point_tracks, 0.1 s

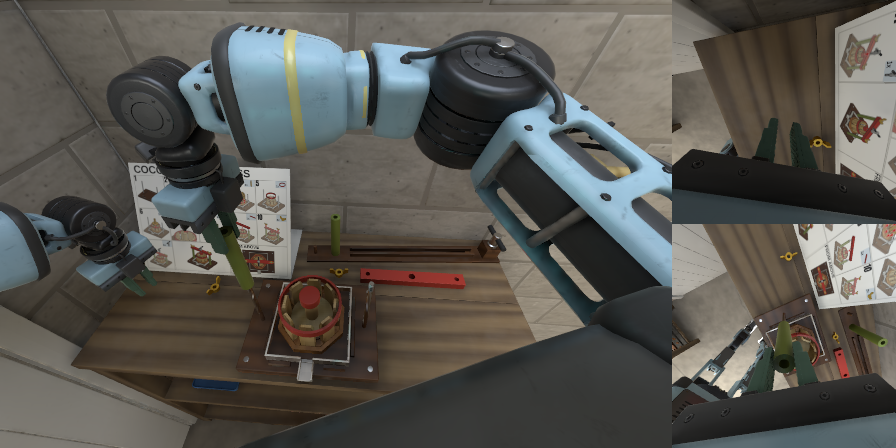R -175 23 407, 0 71 71, 24 -69 69, 25. L -432 139 579, -1 71 70, 45 -63 64, 18. Base. Head -16 45. Camera 617, 0 -71 -71
0: (196.3, 174.0, 0.322)
1: (217.2, 248.1, 0.392)
2: (232.4, 227.7, 0.423)
10: (111.8, 251.1, 0.494)
11: (151.7, 278.1, 0.591)
12: (135.9, 291.3, 0.566)
base: (0.000, 0.000, 0.000)
head: (-0.278, 0.785)

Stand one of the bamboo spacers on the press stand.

0: (203.5, 189.9, 0.340)
1: (226.4, 252.2, 0.418)
2: (232.8, 243.1, 0.432)
10: (111.8, 251.1, 0.494)
11: (151.7, 278.1, 0.591)
12: (136.0, 291.4, 0.566)
